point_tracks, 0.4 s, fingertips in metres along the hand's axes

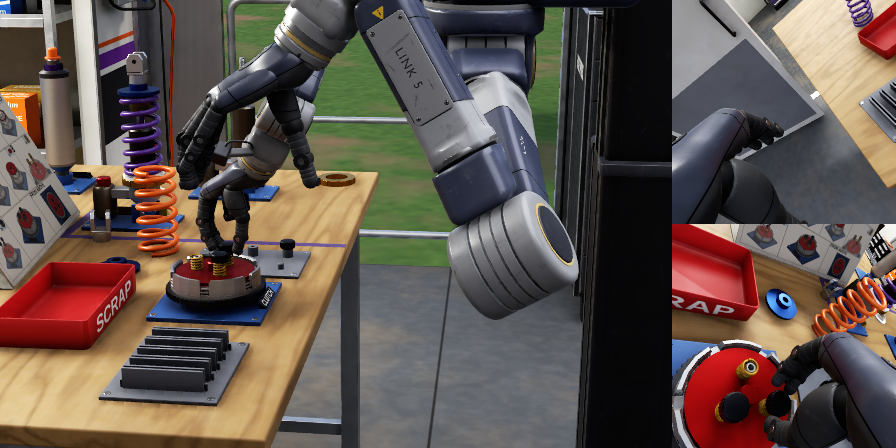R -166 29 1692, 1 96 29, -77 -18 61, 28, tips 14 25 124, 24 68 125, 6 68 125, -10 40 60, -21 40 53. L -84 -49 1121, 1 96 29, 99 3 -14, 96, tips 15 12 123, 21 -106 124, 4 -106 125, -13 -107 122, -28 -104 102. Base. Camera 603, -1 -96 -29
0: (222.0, 165.3, 1.657)
1: (236.4, 245.6, 1.677)
2: (213.8, 239.4, 1.707)
3 thumb: (0.014, 0.025, 0.124)
4 index: (0.024, 0.068, 0.125)
5 middle: (0.006, 0.068, 0.125)
6 ring: (-0.010, 0.040, 0.060)
7 little: (-0.021, 0.040, 0.053)
10: (246.9, 54.2, 1.086)
11: (308.2, 175.5, 1.113)
12: (194.8, 172.7, 1.129)
13 thumb: (0.015, 0.012, 0.123)
14 index: (0.021, -0.106, 0.124)
15 middle: (0.004, -0.106, 0.125)
16 ring: (-0.013, -0.107, 0.122)
17 little: (-0.028, -0.104, 0.102)
base: (0.000, 0.000, 0.000)

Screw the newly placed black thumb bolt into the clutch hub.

0: (222.6, 165.3, 1.657)
1: (238.8, 241.9, 1.695)
2: (212.4, 242.8, 1.691)
3 thumb: (0.015, 0.030, 0.124)
4 index: (0.024, 0.064, 0.125)
5 middle: (0.006, 0.064, 0.125)
6 ring: (-0.010, 0.041, 0.066)
7 little: (-0.021, 0.039, 0.059)
10: (247.3, 53.4, 1.086)
11: (308.4, 174.9, 1.113)
12: (195.0, 171.9, 1.130)
